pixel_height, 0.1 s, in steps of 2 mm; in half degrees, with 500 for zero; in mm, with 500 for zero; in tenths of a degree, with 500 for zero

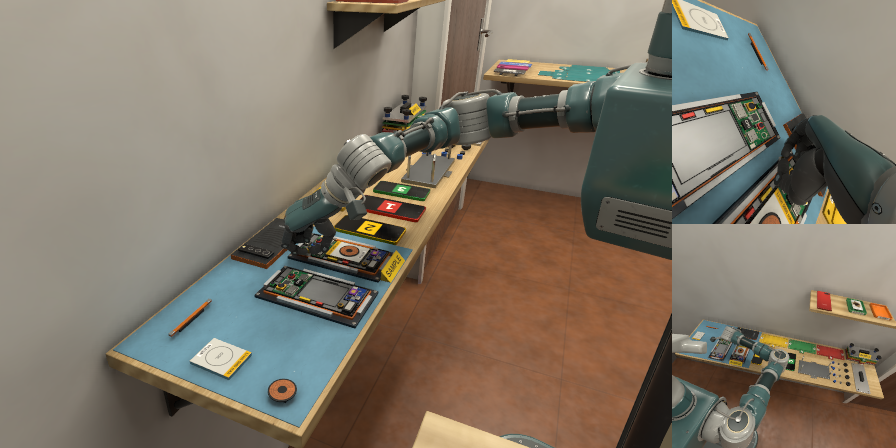R -55 495 788, 1 98 18, -100 1 -3, 0, tips 17 35 106, 19 53 107, 7 44 67, -10 41 60, -22 40 54. Base. Camera 1325, 0 48 88, 100 0 0

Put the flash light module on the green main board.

R294265412500501501500t501503499i501496498m500501499r499501499l500501499 B500500500
